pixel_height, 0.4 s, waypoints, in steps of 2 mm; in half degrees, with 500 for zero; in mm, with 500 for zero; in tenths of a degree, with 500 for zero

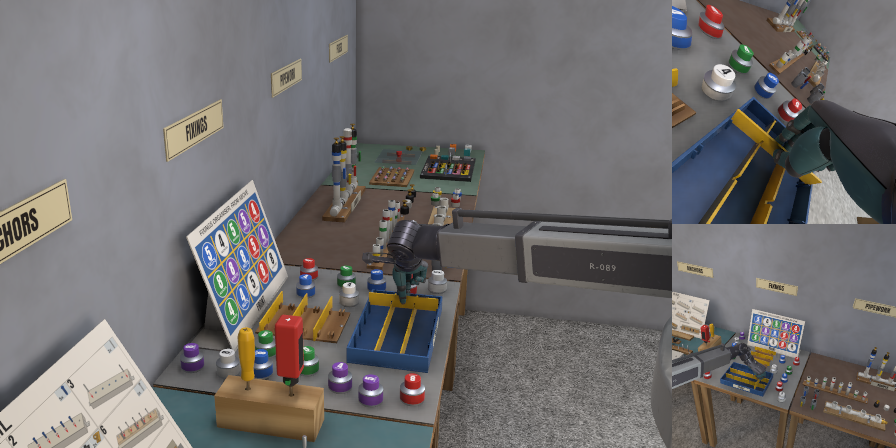R 155 783 1517, 3 100 3, 16 -4 99, 0, tips 15 41 122, 24 55 121, 6 54 123, -8 28 65, -17 31 56. Base. Camera 1639, 0 36 93, 100 1 0

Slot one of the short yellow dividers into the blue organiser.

R402304418499500500500t501512496i499495498m500493497r500500499l500500501 B500500500
